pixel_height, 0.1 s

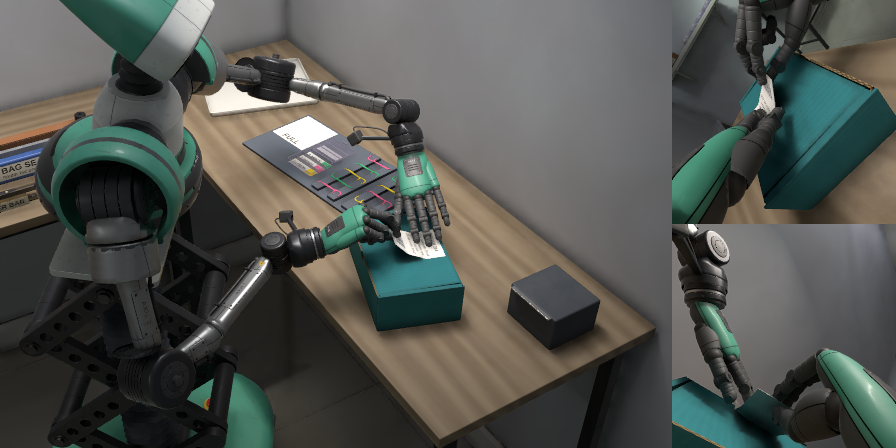R 109 995 1279, 88 45 17, 44 -89 7, 0, tips 15 40 124, 24 51 125, 7 51 125, -10 43 56, -22 42 51. L 166 1054 1397, 20 98 -1, -8 3 100, 32, tips 56 -104 74, 26 -147 92, 4 -156 99, -17 -145 97, -40 -122 86. Base. Camera 1120, 0 61 80, 100 0 0

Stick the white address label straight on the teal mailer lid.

R391231126500500500500t502509497i498494498m499494496r500500499l500500500 L415222059504500501485i502505508m500503504r500500500l500500499 B500500500
